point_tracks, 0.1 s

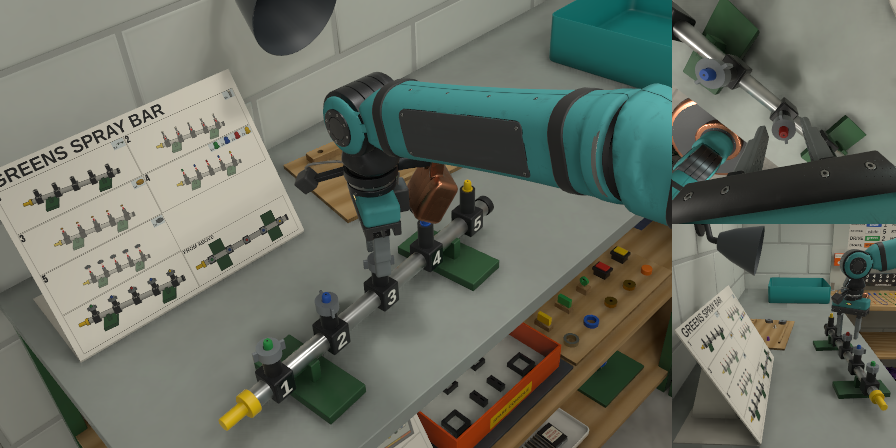R 59 43 1019, 10 79 61, -18 -59 79, 46. Base. Camera 782, -10 -79 -61
0: (371.0, 183.4, 0.946)
1: (382.8, 269.1, 0.993)
2: (372.0, 239.9, 1.045)
base: (0.000, 0.000, 0.000)

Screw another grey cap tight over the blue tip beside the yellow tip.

0: (372.7, 155.2, 0.935)
1: (385.6, 243.0, 0.982)
2: (372.6, 215.3, 1.033)
